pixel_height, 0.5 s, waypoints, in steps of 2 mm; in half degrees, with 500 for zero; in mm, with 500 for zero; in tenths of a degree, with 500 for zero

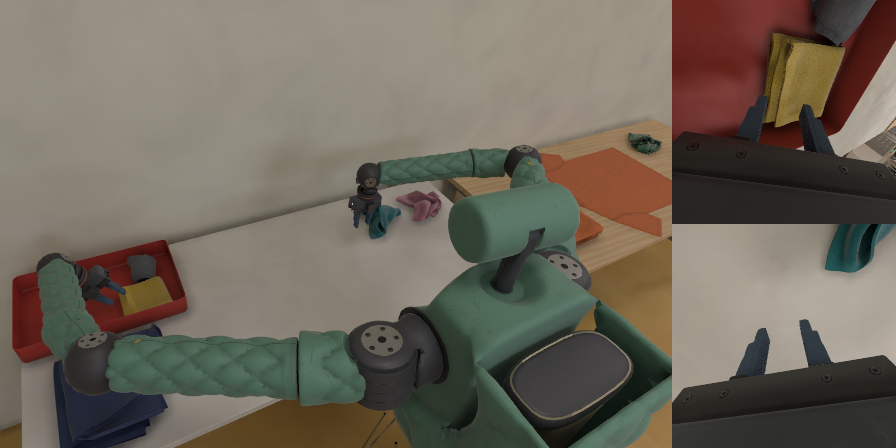R 186 1040 1247, 0 100 0, 88 0 48, 39. L -592 1116 902, 49 83 27, 73 -56 40, 41. Base. Camera 1990, 6 65 76, 100 -9 0

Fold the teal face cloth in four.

R361221475 L114285464487500523500 B500500500
